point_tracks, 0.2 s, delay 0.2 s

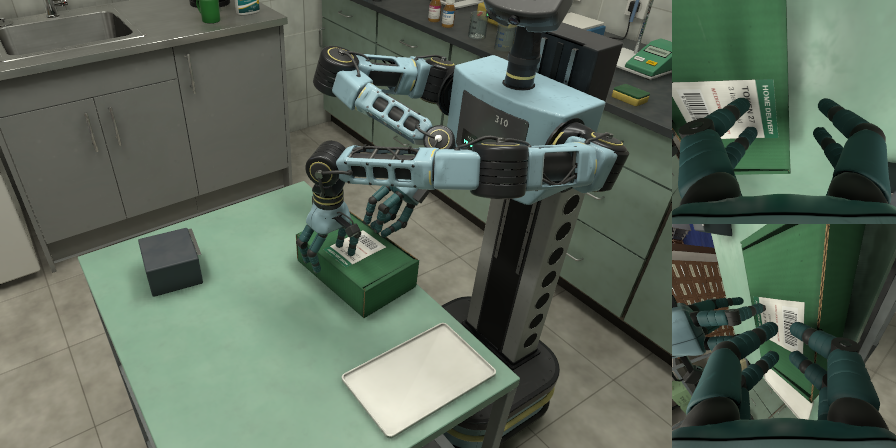R 90 3 1225, -60 80 5, 55 36 75, 12, tips 19 -14 131, 19 14 131, -19 14 131, -19 -14 131. L -14 63 1180, 0 79 61, -81 36 -46, 70, tips 19 43 131, 19 -43 131, -19 -39 131, -19 43 131. Base. Camera 850, 0 -80 -60
0: (410.2, 180.0, 1.219)
1: (372.8, 221.6, 1.213)
2: (380.0, 226.8, 1.237)
3: (0.019, -0.014, 0.131)
4: (0.019, 0.014, 0.131)
5: (-0.019, 0.014, 0.131)
6: (-0.019, -0.014, 0.131)
10: (327.5, 206.4, 1.107)
11: (310.2, 261.4, 1.159)
12: (345.5, 244.7, 1.201)
13: (0.019, 0.043, 0.131)
14: (0.019, -0.043, 0.131)
15: (-0.019, -0.039, 0.131)
16: (-0.019, 0.043, 0.131)
base: (0.000, 0.000, 0.000)

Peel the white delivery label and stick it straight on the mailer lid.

0: (405.1, 171.1, 1.218)
1: (364.8, 210.7, 1.204)
2: (378.7, 220.6, 1.249)
3: (0.019, -0.028, 0.130)
4: (0.019, 0.028, 0.131)
5: (-0.019, 0.028, 0.131)
6: (-0.019, -0.028, 0.131)
10: (328.4, 209.0, 1.113)
11: (312.7, 262.5, 1.166)
12: (342.1, 249.7, 1.202)
14: (0.019, -0.031, 0.131)
15: (-0.019, -0.047, 0.132)
